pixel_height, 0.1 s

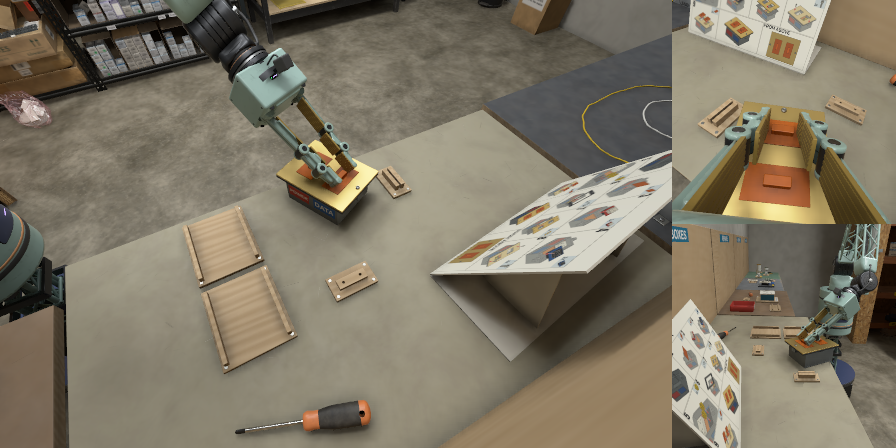R -4 467 468, 66 58 -48, -59 0 -81, 40. Base. Camera 570, -1 82 57, 100 1 0

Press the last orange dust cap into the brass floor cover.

R336166105500500500506 B500500500
